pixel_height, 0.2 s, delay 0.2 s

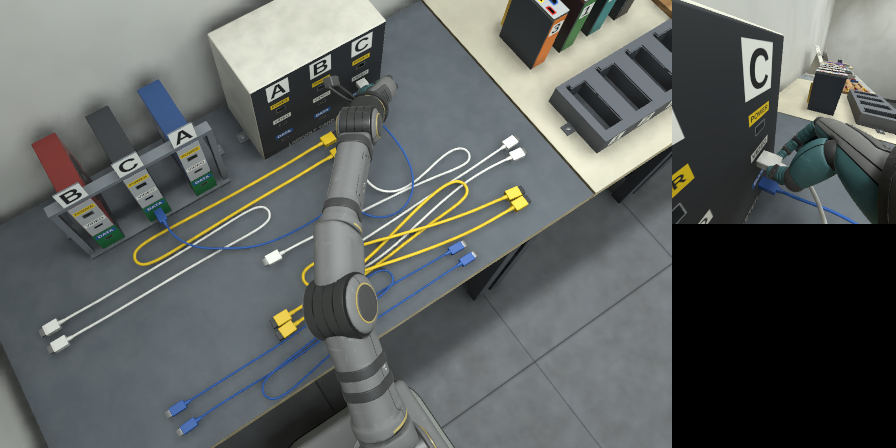R 57 1026 706, -32 78 53, 84 -2 54, 5, tips 14 27 104, 13 53 105, 6 38 53. Base. Camera 1127, 0 92 38, 100 0 0

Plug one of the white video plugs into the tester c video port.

R366088101500500500502t500499500i500502500m500500500 B500500500
